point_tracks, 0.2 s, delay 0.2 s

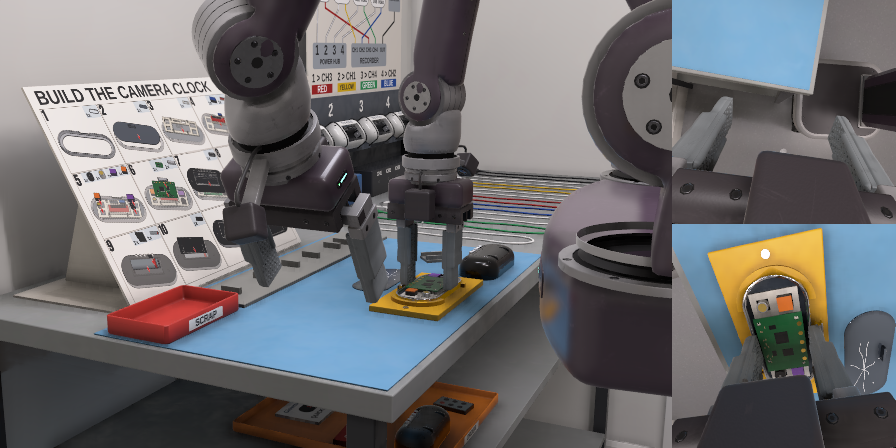R 117 65 1066, 1 98 20, -89 -9 45, 46. L -14 43 732, 22 76 61, 89 10 -44, 94. Base. Camera 1089, 0 -98 -20
0: (429.7, 180.0, 1.042)
1: (453.2, 277.7, 1.052)
2: (403.8, 271.8, 1.081)
10: (282.0, 160.9, 0.658)
11: (378.8, 281.4, 0.706)
12: (261.9, 265.1, 0.757)
base: (0.000, 0.000, 0.000)

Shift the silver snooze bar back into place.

0: (424.8, 168.6, 1.042)
1: (440.4, 267.2, 1.049)
2: (405.4, 260.0, 1.084)
10: (282.3, 160.7, 0.658)
11: (379.0, 281.3, 0.706)
12: (262.1, 264.9, 0.757)
